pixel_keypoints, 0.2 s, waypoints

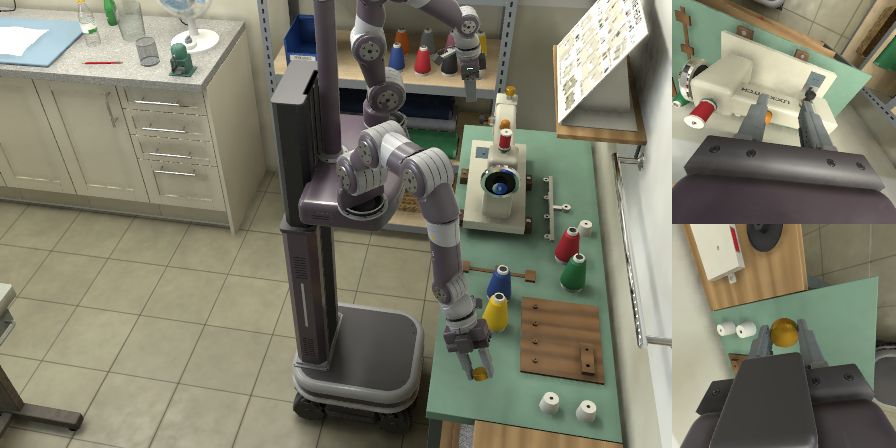R 332 340 1552, 35 90 25, -87 21 45, 37. L 389 -380 1947, 18 72 67, 5 -68 73, 43. Base. Camera 1418, -4 -74 -67

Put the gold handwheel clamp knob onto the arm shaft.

R627645502657707499637715493 L630248500 B500500500
